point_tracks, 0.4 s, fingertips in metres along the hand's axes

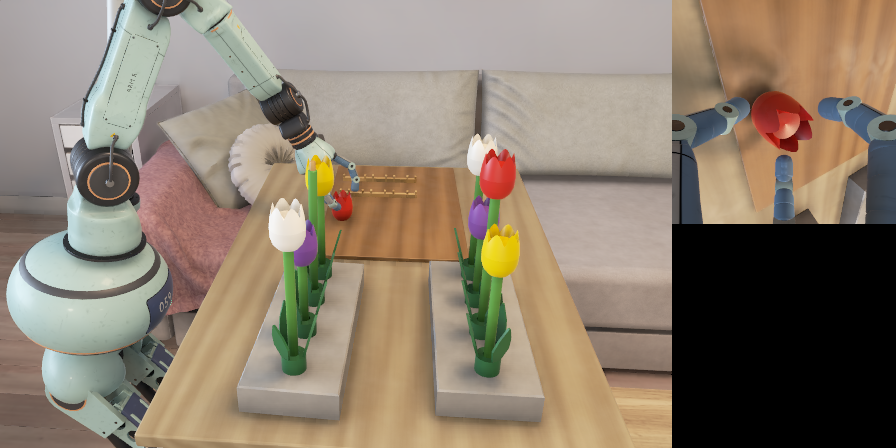R 6 -64 1471, 49 79 37, 67 -7 -74, 67, tips 0 -42 147, 36 21 147, -36 21 146. Base. Camera 665, -1 -89 -45
0: (311.2, 152.5, 1.426)
1: (325.1, 197.3, 1.503)
2: (350.5, 193.4, 1.439)
3 thumb: (0.000, -0.042, 0.147)
4 index: (0.036, 0.021, 0.147)
5 middle: (-0.036, 0.021, 0.146)
base: (0.000, 0.000, 0.000)

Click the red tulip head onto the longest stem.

0: (313.3, 158.8, 1.432)
1: (327.2, 203.0, 1.509)
2: (352.6, 199.3, 1.445)
